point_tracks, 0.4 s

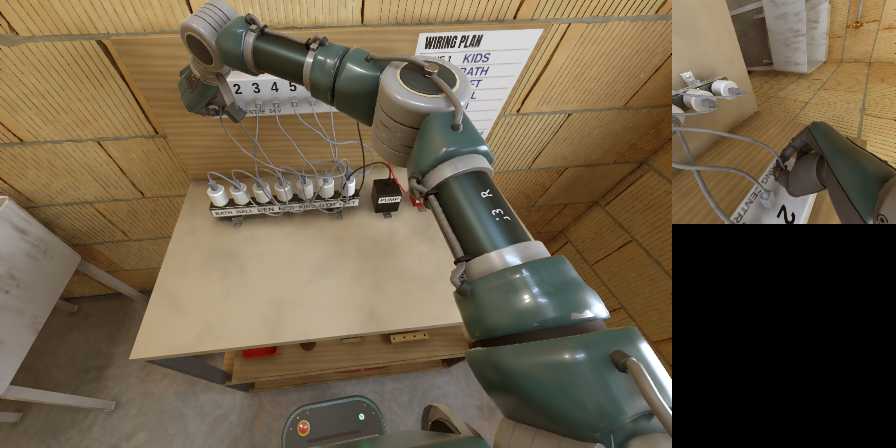R -263 -263 584, 6 -14 99, -95 29 10, 0, tips 18 39 123, 18 54 125, 6 44 67, -10 41 59, -21 40 54. Base. Head -9 52. Camera 582, 0 -61 -79
0: (187.2, 88.6, 0.465)
1: (224.4, 106.9, 0.583)
2: (216.5, 109.8, 0.585)
3: (0.018, 0.039, 0.123)
4: (0.018, 0.054, 0.125)
5: (0.006, 0.044, 0.067)
6: (-0.010, 0.041, 0.059)
7: (-0.021, 0.040, 0.054)
base: (0.000, 0.000, 0.000)
head: (-0.152, 0.910)

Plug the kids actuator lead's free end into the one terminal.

0: (187.3, 88.2, 0.465)
1: (227.4, 105.4, 0.581)
2: (213.6, 110.4, 0.585)
3: (0.015, 0.027, 0.125)
4: (0.014, 0.067, 0.126)
5: (0.006, 0.044, 0.073)
6: (-0.010, 0.040, 0.066)
7: (-0.021, 0.040, 0.058)
head: (-0.153, 0.909)
